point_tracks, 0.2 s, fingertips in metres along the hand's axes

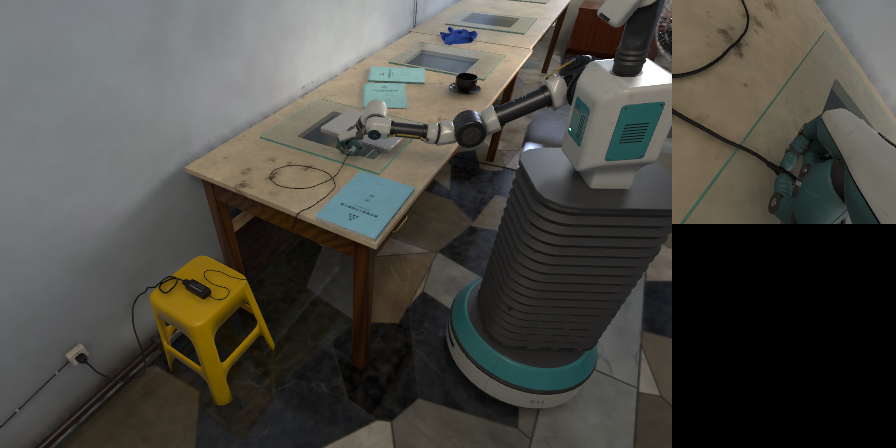R 51 -261 1528, 8 67 74, -90 -27 34, 0, tips 18 36 106, 19 55 108, 6 44 65, -10 41 58, -22 41 52. Base. Camera 1579, -2 -76 -65
0: (346.5, 127.9, 1.440)
1: (350.7, 155.1, 1.525)
2: (345.9, 154.0, 1.532)
3 thumb: (0.018, 0.036, 0.106)
4 index: (0.019, 0.055, 0.108)
5 middle: (0.006, 0.044, 0.065)
6 ring: (-0.010, 0.041, 0.058)
7 little: (-0.022, 0.041, 0.052)
base: (0.000, 0.000, 0.000)

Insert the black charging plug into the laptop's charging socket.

0: (351.3, 125.9, 1.423)
1: (355.3, 153.5, 1.508)
2: (350.4, 152.4, 1.515)
3 thumb: (0.019, 0.045, 0.102)
4 index: (0.021, 0.046, 0.103)
5 middle: (0.006, 0.045, 0.065)
6 ring: (-0.010, 0.042, 0.058)
7 little: (-0.021, 0.040, 0.053)
